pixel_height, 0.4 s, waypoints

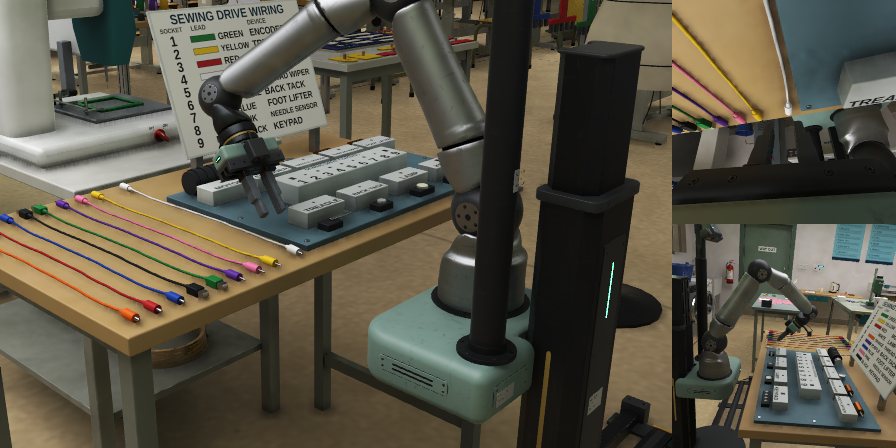R -107 469 1360, 42 74 -52, 78 -1 63, 24. Base. Camera 539, 0 34 94, 100 -1 0

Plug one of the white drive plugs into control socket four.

R288239024480499484500
